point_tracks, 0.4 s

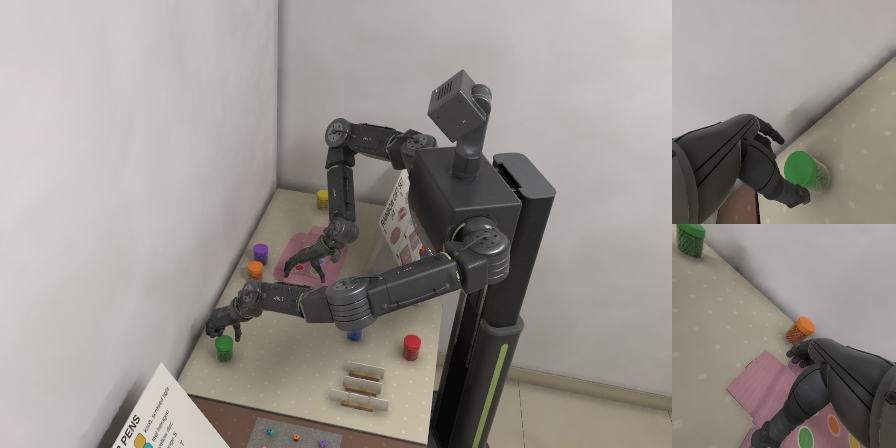R -93 160 1969, -9 84 53, -99 -15 7, 81, tips 13 -15 101, 18 95 101, 4 94 102, -10 94 99, -23 90 84. L -290 285 1705, -9 80 59, 98 19 -10, 43, tips 13 -1 105, 13 -77 105, 6 -37 62, -8 -34 55, -18 -33 50. Base. Camera 1335, 6 -81 -59
0: (306.5, 243.3, 1.906)
1: (320.5, 279.4, 1.966)
2: (287.1, 274.3, 1.973)
3: (0.013, -0.015, 0.101)
4: (0.018, 0.095, 0.101)
5: (0.004, 0.094, 0.102)
6: (-0.010, 0.094, 0.099)
7: (-0.023, 0.090, 0.084)
10: (221.5, 299.9, 1.634)
11: (233.8, 336.5, 1.702)
12: (210.1, 331.5, 1.709)
13: (0.013, -0.001, 0.105)
14: (0.013, -0.077, 0.105)
15: (0.006, -0.037, 0.062)
16: (-0.008, -0.034, 0.055)
17: (-0.018, -0.033, 0.050)
base: (0.000, 0.000, 0.000)

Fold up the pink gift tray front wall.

0: (314.4, 218.8, 1.980)
1: (327.7, 254.3, 2.040)
2: (296.0, 248.3, 2.052)
3: (0.013, -0.019, 0.099)
4: (0.018, 0.097, 0.100)
5: (0.004, 0.098, 0.101)
6: (-0.010, 0.098, 0.097)
7: (-0.023, 0.094, 0.081)
10: (222.0, 299.6, 1.634)
11: (234.2, 336.3, 1.702)
12: (210.5, 331.2, 1.709)
14: (0.013, -0.078, 0.105)
17: (-0.017, -0.033, 0.050)
